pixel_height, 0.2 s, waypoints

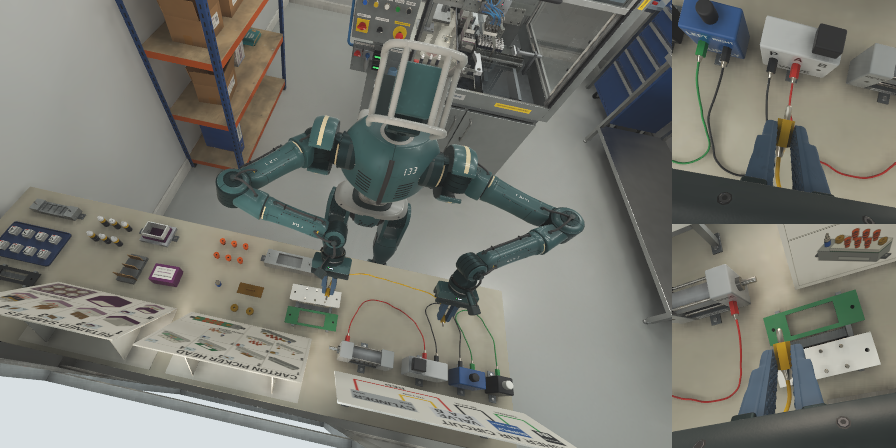R 71 915 311, -2 90 -44, -97 8 21, 15. L 428 915 239, -6 91 -41, -98 2 19, 15. Base. Camera 1099, 9 85 51, 99 -10 0

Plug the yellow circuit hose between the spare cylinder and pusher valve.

R340295165499500497485 L445318165500500500485 B500500500
